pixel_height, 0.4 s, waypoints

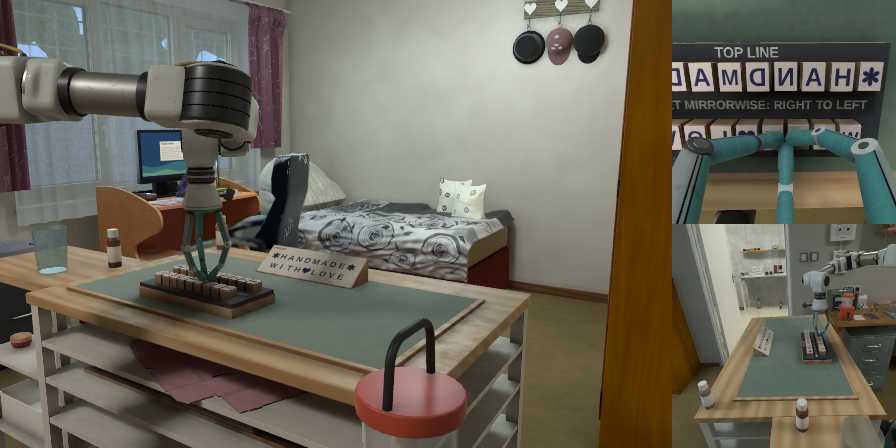R -287 319 1184, 0 100 0, 42 0 -91, 2, tips 0 -7 200, 7 4 200, -5 5 200. Base. Camera 398, 0 17 99, 100 0 0

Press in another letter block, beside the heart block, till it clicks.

R202284056500500500499t500501499i499499500m500499500 B500500500
